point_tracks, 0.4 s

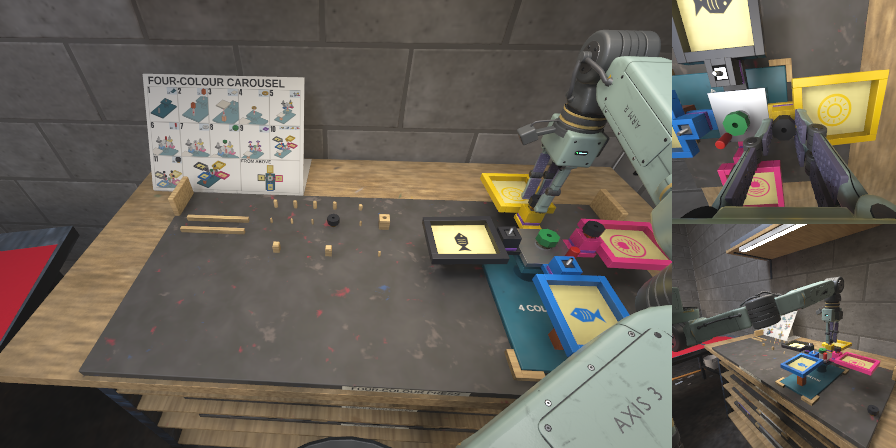R 389 -51 621, 0 73 68, 14 -67 73, 27. Base. Camera 553, 0 -73 -68
0: (569.9, 139.2, 0.539)
1: (543.1, 204.2, 0.604)
2: (535.3, 189.0, 0.638)
base: (0.000, 0.000, 0.000)

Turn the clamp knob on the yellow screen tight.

0: (569.8, 139.0, 0.539)
1: (535.6, 197.9, 0.617)
2: (542.6, 194.8, 0.624)
